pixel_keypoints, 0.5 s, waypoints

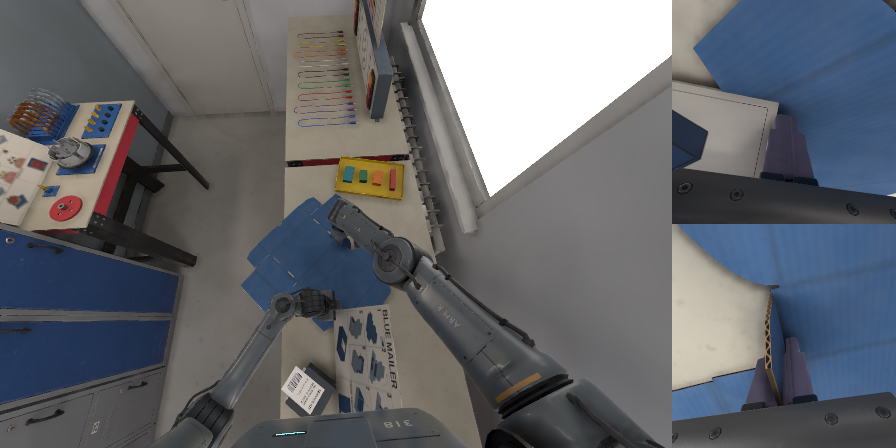R 21 67 953, -6 44 90, -68 64 -36, 7. L 4 311 837, 38 37 85, -5 -91 42, 0. Base. Head -4 67. Camera 924, 0 -39 -92

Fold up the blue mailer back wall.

R507503500506519498504522503 L486623499500620501500634495
